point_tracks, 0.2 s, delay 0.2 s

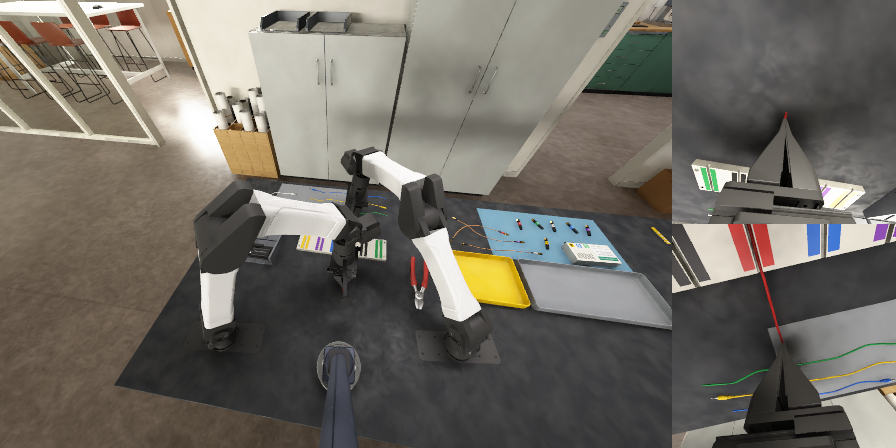R 61 -23 839, -8 54 84, -99 -17 1, 0. L 21 183 668, 4 62 78, -99 -9 12, 0. Camera 641, 0 -65 -76
0: (356.6, 196.3, 0.738)
1: (354.0, 217.2, 0.839)
2: (348.7, 216.3, 0.839)
10: (341.4, 265.4, 0.574)
11: (338.6, 284.1, 0.669)
12: (345.3, 285.0, 0.666)

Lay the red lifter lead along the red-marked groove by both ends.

0: (357.0, 195.6, 0.738)
1: (358.2, 217.1, 0.839)
2: (345.0, 214.8, 0.840)
10: (341.2, 265.5, 0.574)
11: (333.4, 283.6, 0.670)
12: (350.1, 285.7, 0.665)
